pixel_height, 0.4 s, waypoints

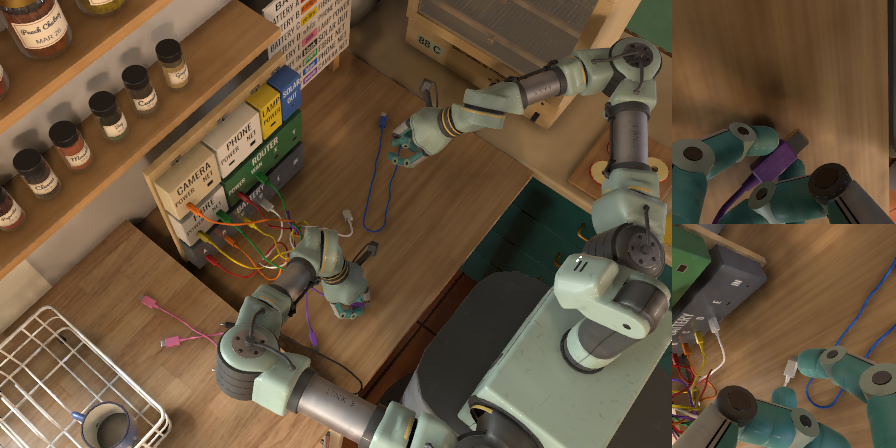R 144 1144 757, -62 77 16, 74 64 -19, 28, tips 0 29 102, 17 9 147, -16 9 147. L 85 1315 470, 37 92 -11, 88 -39 -26, 21, tips 0 -28 100, 14 -5 145, -13 -1 143. Base. Camera 1333, 2 89 45, 100 -2 0

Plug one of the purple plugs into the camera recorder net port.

R391145189500500500500t500500500i500500500m500500500 L360304018500500500514t500500502i507495500m491492501 B501500500
